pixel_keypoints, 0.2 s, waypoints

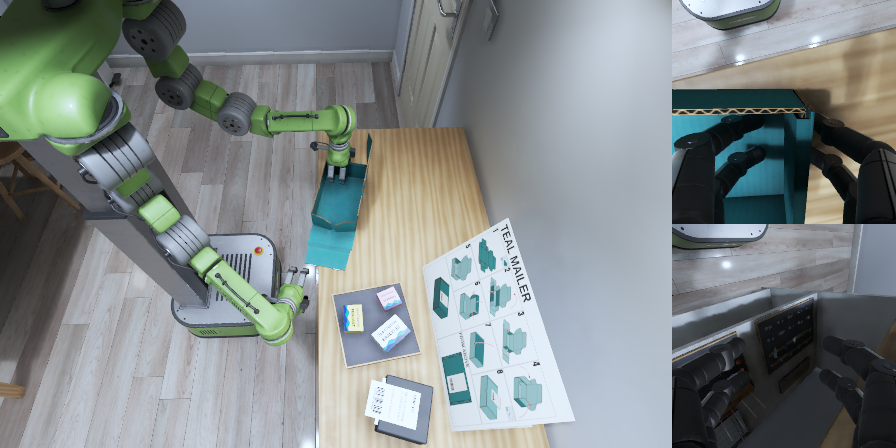R -110 187 1160, 16 -24 96, 6 -97 -25, 70, tips 19 -43 146, 18 43 147, -18 43 147, -18 -43 147. L 13 -171 1263, 2 45 89, 22 -87 44, 39, tips 19 29 147, 18 -26 145, -18 -25 145, -18 29 146. Base. Camera 1867, -1 -51 -86

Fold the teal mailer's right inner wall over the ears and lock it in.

R455603504465602505466557503t500499500i500500500m500500500r500500499 L502394507505414508500439505t499501500i500495501m500495501r500501500 B500500500
